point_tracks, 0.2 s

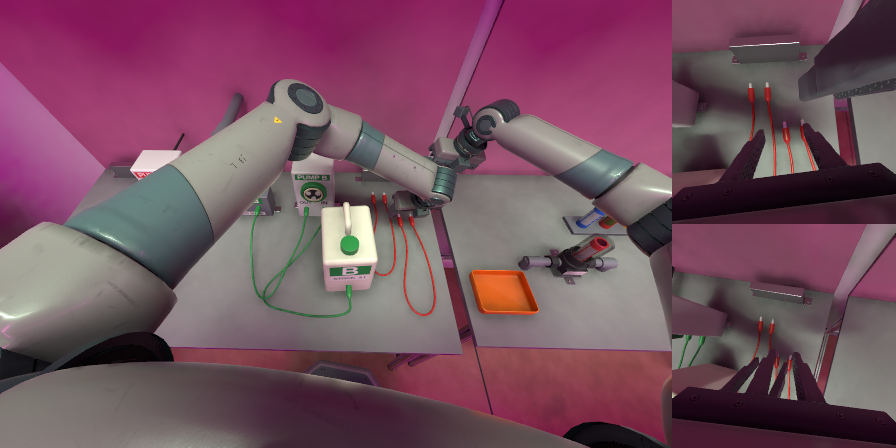R 266 -125 779, -28 37 89, 96 8 27, 31. L 214 -38 827, -4 18 98, 100 -8 5, 70. Base. Camera 728, 0 -57 -82
0: (450.5, 157.8, 0.672)
1: (416.1, 180.3, 0.772)
2: (430.9, 182.4, 0.785)
10: (415.2, 201.2, 0.709)
11: (416.2, 210.0, 0.829)
12: (388.4, 212.2, 0.825)
base: (0.000, 0.000, 0.000)

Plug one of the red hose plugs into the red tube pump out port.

0: (450.7, 157.5, 0.671)
1: (416.2, 180.1, 0.771)
2: (431.0, 182.2, 0.785)
10: (414.9, 203.3, 0.713)
11: (409.7, 212.0, 0.833)
12: (394.4, 213.2, 0.830)
